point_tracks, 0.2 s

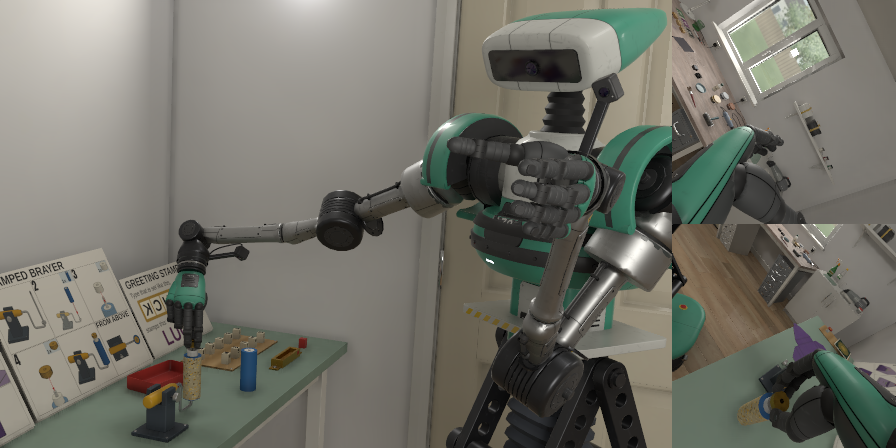R -290 235 1707, -7 99 14, 7 14 -99, 16, tips 15 30 124, 25 60 126, 6 62 125, -10 43 56, -22 42 51. L 137 -56 738, -90 -14 -41, -36 -29 89, 96, tips 15 12 123, 21 -106 124, 4 -106 125, -13 -107 122, -28 -104 102. Base. Camera 658, 5 -99 -15
0: (195.0, 280.9, 1.691)
1: (193.1, 336.2, 1.725)
2: (191.4, 341.2, 1.689)
3: (0.015, 0.030, 0.124)
4: (0.025, 0.060, 0.126)
5: (0.006, 0.062, 0.125)
6: (-0.010, 0.043, 0.056)
7: (-0.022, 0.042, 0.051)
10: (597.4, 180.5, 0.787)
11: (459.3, 144.9, 0.789)
12: (528.4, 175.0, 0.686)
13: (0.015, 0.012, 0.123)
14: (0.021, -0.106, 0.124)
15: (0.004, -0.106, 0.125)
16: (-0.013, -0.107, 0.122)
17: (-0.028, -0.104, 0.102)
base: (0.000, 0.000, 0.000)

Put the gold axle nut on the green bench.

0: (195.4, 271.3, 1.690)
1: (193.9, 327.9, 1.717)
2: (192.3, 330.6, 1.696)
3: (0.014, 0.043, 0.120)
4: (0.023, 0.053, 0.123)
5: (0.006, 0.056, 0.123)
6: (-0.010, 0.043, 0.055)
10: (596.6, 180.7, 0.786)
11: (458.4, 145.2, 0.789)
12: (527.4, 175.3, 0.686)
